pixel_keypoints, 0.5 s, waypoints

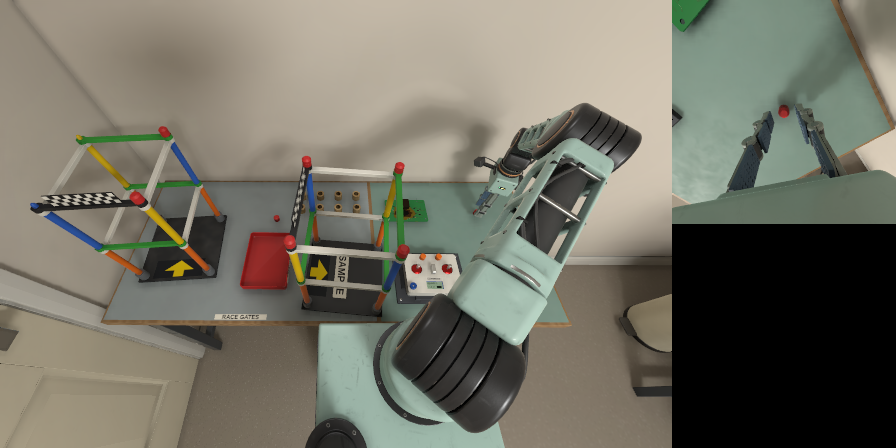R 504 -60 944, 1 54 84, 38 -78 49, 40. Base. Head 0 57. Camera 807, 0 -54 -84

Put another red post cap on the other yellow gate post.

R657445518 E500500
